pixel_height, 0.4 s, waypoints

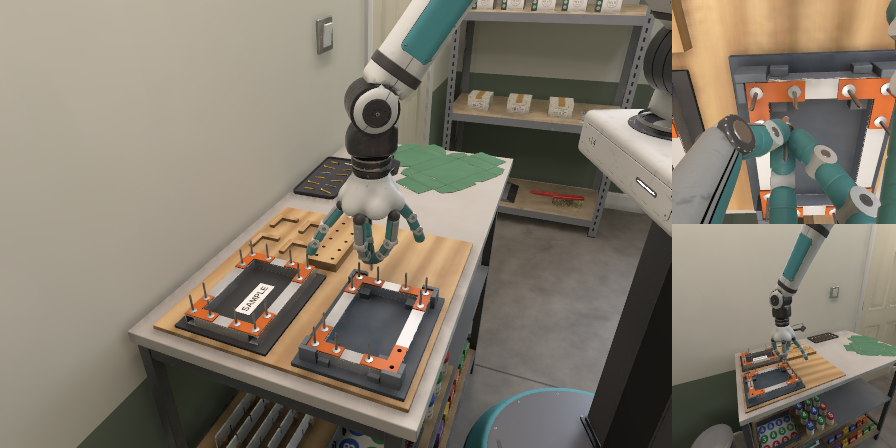R 46 457 696, 0 100 1, 17 0 -99, 0, tips 0 -7 146, 94 -30 143, 6 6 147, -5 6 147, -95 -31 143. Base. Camera 560, -1 50 87, 100 3 0

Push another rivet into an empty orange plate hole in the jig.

R387289102499505500499t500506497i496501502m495492495r503496498l505501502 B500500500
